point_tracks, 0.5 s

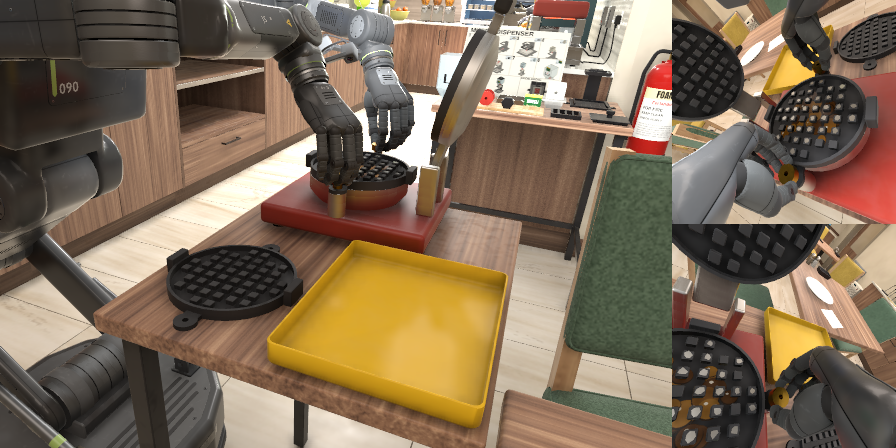R 2 -79 773, -4 91 42, 62 35 -70, 18, tips 15 31 124, 22 65 126, 3 62 125, -12 59 122, -28 61 109. L 82 -156 950, -5 91 42, -35 -41 84, 18, tips 14 -31 123, 22 -65 125, 4 -63 125, -12 -61 122, -27 -63 109. Base. Camera 1116, 5 -91 -42
0: (339.6, 95.1, 0.722)
1: (328.7, 169.4, 0.786)
2: (343.7, 176.2, 0.759)
3: (0.015, 0.031, 0.124)
4: (0.022, 0.065, 0.126)
5: (0.003, 0.062, 0.125)
6: (-0.012, 0.059, 0.122)
7: (-0.028, 0.061, 0.109)
10: (382.8, 77.7, 0.899)
11: (373.2, 139.2, 0.966)
12: (381.6, 144.6, 0.933)
13: (0.014, -0.031, 0.123)
14: (0.022, -0.065, 0.125)
15: (0.004, -0.063, 0.125)
16: (-0.012, -0.061, 0.122)
17: (-0.027, -0.063, 0.109)
base: (0.000, 0.000, 0.000)

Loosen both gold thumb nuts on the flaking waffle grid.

0: (341.3, 94.8, 0.721)
1: (330.0, 171.8, 0.773)
2: (344.5, 173.1, 0.771)
3: (0.018, 0.056, 0.114)
4: (0.020, 0.048, 0.120)
5: (0.004, 0.057, 0.122)
10: (383.2, 77.5, 0.897)
11: (372.2, 140.8, 0.952)
12: (383.4, 142.7, 0.943)
13: (0.018, -0.058, 0.113)
14: (0.021, -0.047, 0.119)
15: (0.005, -0.055, 0.122)
16: (-0.012, -0.059, 0.122)
17: (-0.027, -0.061, 0.109)
